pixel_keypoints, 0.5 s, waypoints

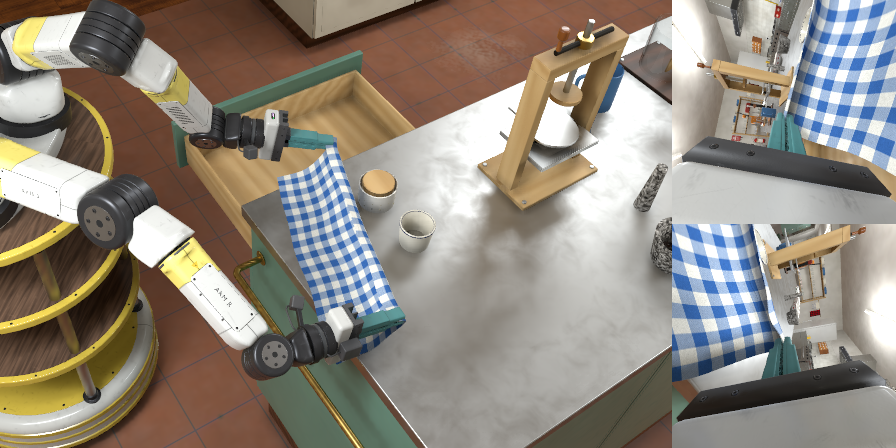R 110 170 1444, 86 -21 46, 21 -69 -70, 2. L -19 -179 1723, 97 10 22, -23 62 75, 2. Camera 2163, 6 -64 -77

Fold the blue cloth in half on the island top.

R515661503568638502570629505 L443366502495379500497372503
